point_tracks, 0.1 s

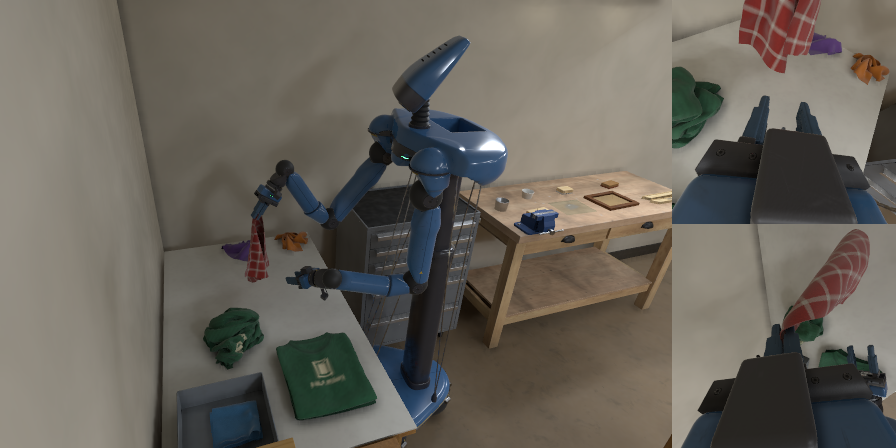R -326 -34 1750, -55 83 13, 68 35 64, 6. L -173 218 1755, -71 7 70, 64 -35 68, 40. Base. Camera 1206, 3 -88 -48
0: (270.3, 189.9, 1.734)
1: (252.1, 213.4, 1.742)
2: (257.3, 215.8, 1.758)
10: (312.3, 277.3, 1.671)
11: (297.6, 273.4, 1.776)
12: (287.1, 279.9, 1.735)
base: (0.000, 0.000, 0.000)

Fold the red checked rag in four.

0: (270.8, 189.8, 1.734)
1: (252.6, 213.2, 1.743)
2: (257.8, 215.7, 1.757)
